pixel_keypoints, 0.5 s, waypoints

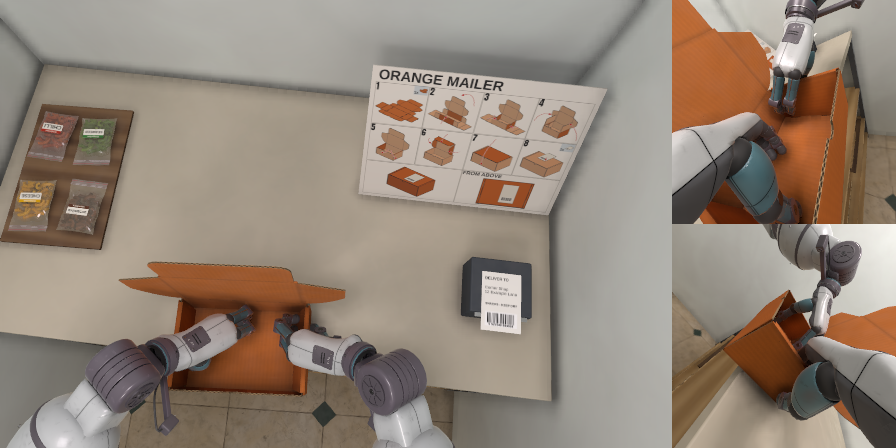R -48 210 962, -8 -18 98, -99 -13 -10, 19, tips 22 54 152, 29 93 154, 6 94 154. L -220 238 966, 0 28 96, -77 61 -18, 77, tips 20 -8 153, 29 -106 155, 6 -106 154. Base. Camera 1895, 0 -31 -95

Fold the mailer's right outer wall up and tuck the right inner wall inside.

R475695501479656500468654502t504526488i500487497m500495499 L375672513372699513408654510t501497501i500499500m500499500 B500500500
